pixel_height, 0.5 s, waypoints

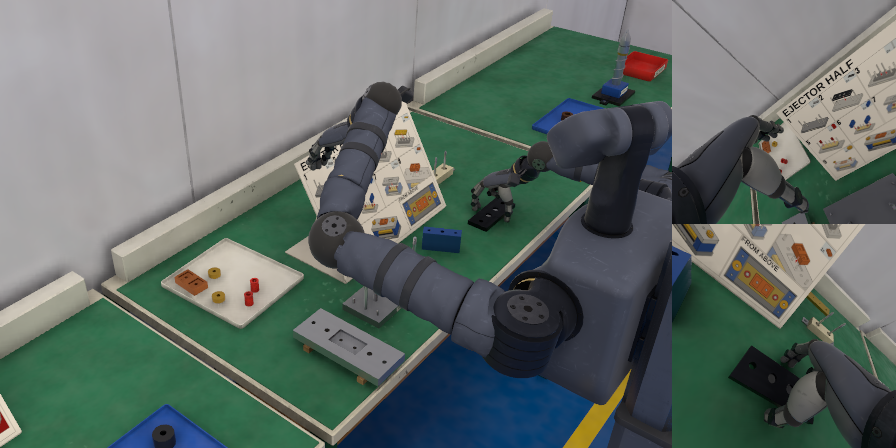R 404 1101 1663, -1 100 0, -77 -1 64, 74, tips 15 2 124, 23 91 125, 6 91 125, -9 40 66, -21 40 60. L 15 816 1387, 0 100 0, 77 0 -64, 96, tips 15 12 123, 21 -106 124, 4 -106 125, -13 -107 122, -28 -104 102. Base. Camera 1115, 0 57 82, 100 0 0

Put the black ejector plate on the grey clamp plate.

R490211013500500500463t500517500i500480500m500480500r500500500l500500500 L342169299 B500500500
